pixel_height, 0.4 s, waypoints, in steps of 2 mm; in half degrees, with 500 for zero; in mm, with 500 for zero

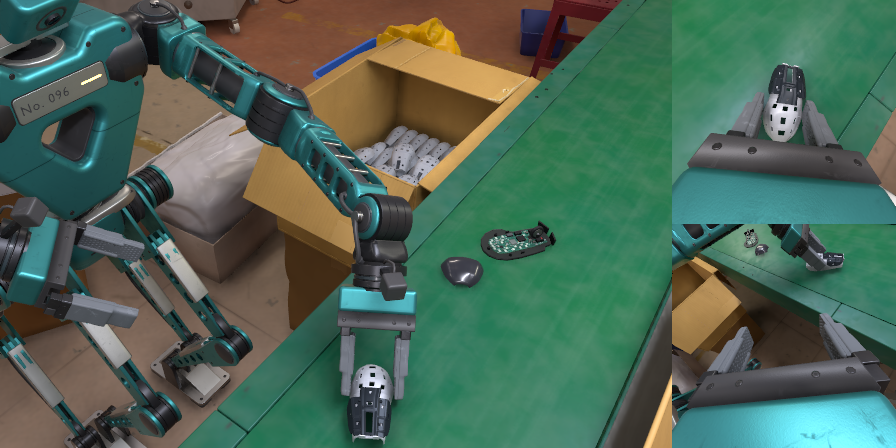R -254 544 508, 83 54 16, 15 6 -99, 94. L 44 655 436, -6 73 -68, -100 0 8, 54. Camera 1434, 0 66 75, 100 0 0

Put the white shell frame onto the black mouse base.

R127281445 L381359409500474500491
